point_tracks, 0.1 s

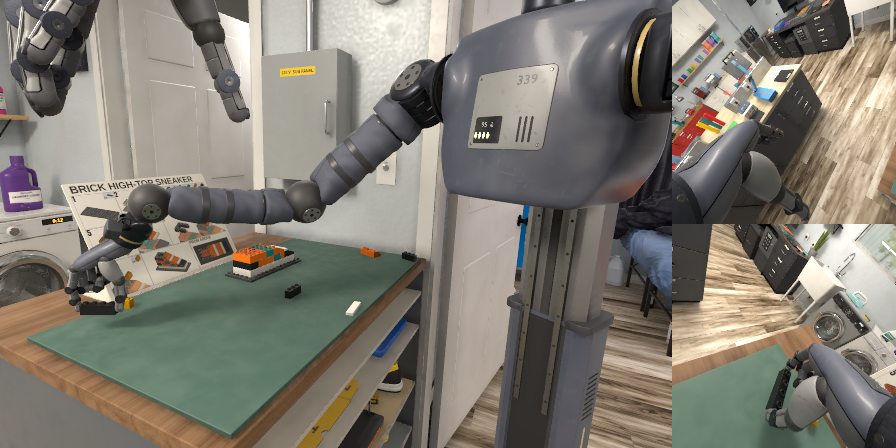R -451 154 724, -3 98 21, -100 -2 -5, 38, tips 15 10 124, 15 82 125, 6 44 72, -10 40 64, -21 39 58. L -126 -85 262, -2 98 21, 84 -10 54, 96, tips 15 12 123, 21 -106 124, 4 -106 125, -13 -107 122, -28 -104 102. Base. Camera 371, 2 -98 -21
0: (90.6, 242.9, 0.699)
1: (113.2, 304.1, 0.726)
2: (81.6, 303.9, 0.723)
3: (0.015, 0.010, 0.124)
4: (0.015, 0.082, 0.125)
5: (0.006, 0.044, 0.072)
6: (-0.010, 0.040, 0.064)
7: (-0.021, 0.039, 0.058)
10: (135.7, -101.9, 0.237)
11: (234.7, 105.3, 0.293)
12: (47.3, 93.1, 0.231)
13: (0.015, 0.012, 0.123)
14: (0.021, -0.106, 0.124)
15: (0.004, -0.106, 0.125)
16: (-0.013, -0.107, 0.122)
17: (-0.028, -0.104, 0.102)
base: (0.000, 0.000, 0.000)

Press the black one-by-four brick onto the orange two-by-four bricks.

0: (121.0, 230.6, 0.742)
1: (137.7, 288.7, 0.769)
2: (116.6, 287.8, 0.770)
3: (0.016, 0.030, 0.122)
4: (0.017, 0.062, 0.123)
5: (0.006, 0.044, 0.069)
6: (-0.010, 0.040, 0.061)
7: (-0.020, 0.040, 0.055)
10: (137.3, -101.9, 0.238)
11: (235.5, 104.7, 0.294)
12: (49.0, 92.2, 0.232)
